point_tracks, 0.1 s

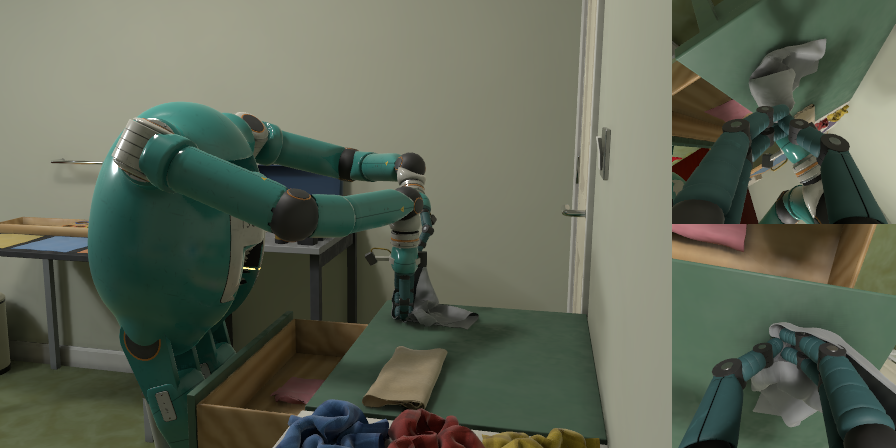R 145 187 1583, 1 98 21, 8 -21 97, 0, tips 0 -10 146, 12 3 148, -12 4 146. L 179 59 1657, 0 83 -55, 71 -39 -59, 0, tips 0 2 144, 12 -3 147, -12 0 145. Base. Camera 1299, -1 -98 -17
0: (403.8, 256.4, 1.557)
1: (403.1, 312.5, 1.573)
2: (403.0, 309.4, 1.593)
3: (0.000, -0.010, 0.146)
4: (0.012, 0.003, 0.148)
5: (-0.012, 0.004, 0.146)
10: (412.2, 205.5, 1.723)
11: (418.8, 248.1, 1.651)
12: (411.9, 251.4, 1.663)
13: (0.000, 0.002, 0.144)
14: (0.012, -0.003, 0.147)
15: (-0.012, 0.000, 0.145)
base: (0.000, 0.000, 0.000)

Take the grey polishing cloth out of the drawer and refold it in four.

0: (403.8, 255.7, 1.557)
1: (403.0, 311.9, 1.572)
2: (402.9, 308.8, 1.592)
3: (0.000, 0.005, 0.139)
4: (0.012, -0.010, 0.142)
5: (-0.012, -0.005, 0.142)
10: (412.4, 205.7, 1.723)
11: (419.1, 248.2, 1.651)
12: (412.0, 251.6, 1.663)
13: (0.000, -0.009, 0.139)
14: (0.012, 0.009, 0.141)
15: (-0.012, 0.008, 0.142)
